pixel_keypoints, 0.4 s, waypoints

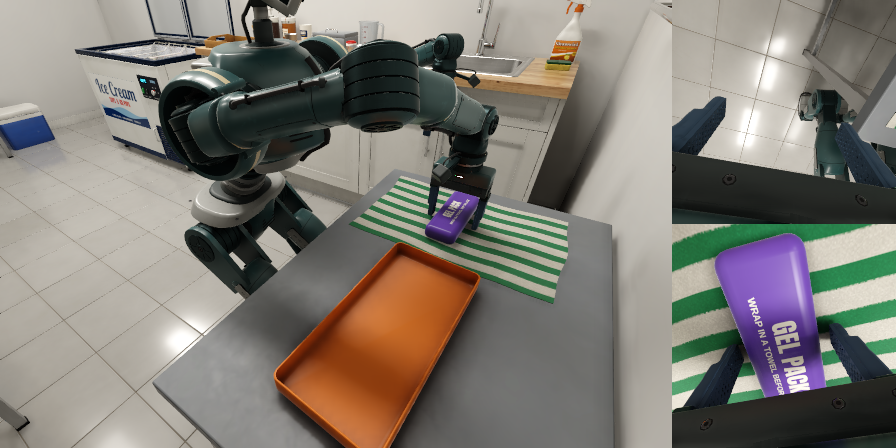R 257 -18 718, 1 81 58, -81 -33 48, 87. L 289 -292 975, -3 83 56, -49 48 -73, 110. Base. Camera 431, -2 -81 -59

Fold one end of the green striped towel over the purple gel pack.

R627412499640498500592475500 L605287464588364475606343467 B500500500
